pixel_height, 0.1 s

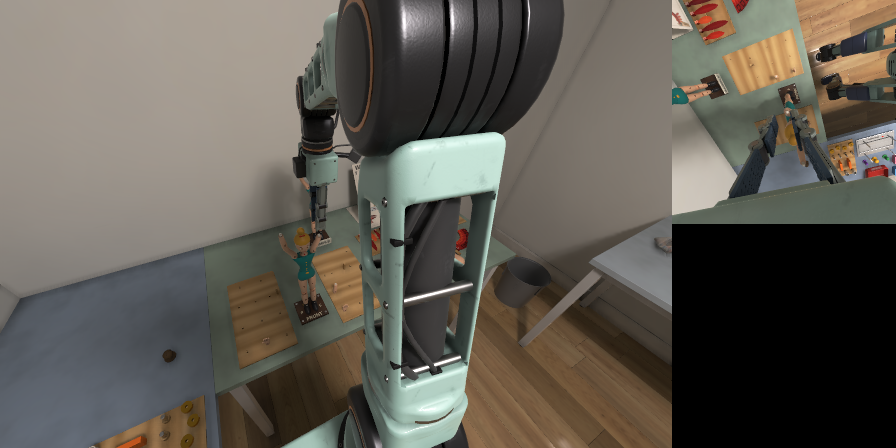R -45 394 492, -4 100 -1, 37 0 -93, 25. Base. Camera 767, 0 64 77, 100 0 0

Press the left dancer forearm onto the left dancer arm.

R328222344500504501500
